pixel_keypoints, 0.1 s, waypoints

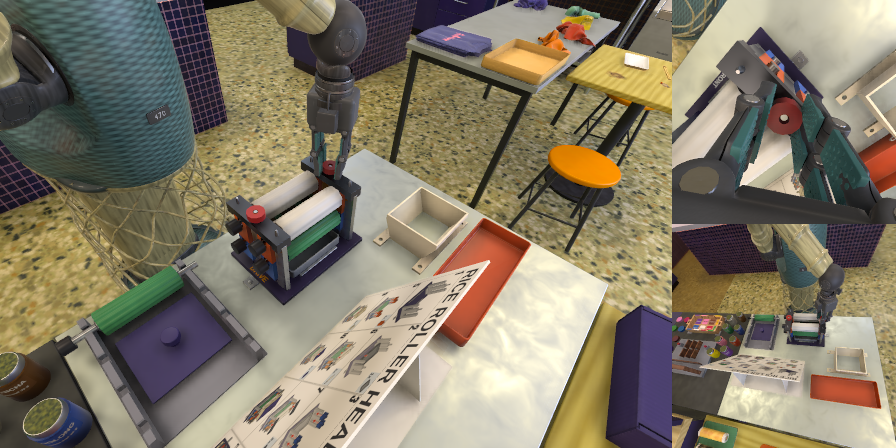R -11 -120 652, -5 69 72, 97 21 -12, 27. Base. Camera 1432, 5 -68 -73

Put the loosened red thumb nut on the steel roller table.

R496320494488406490499406501 B500500500
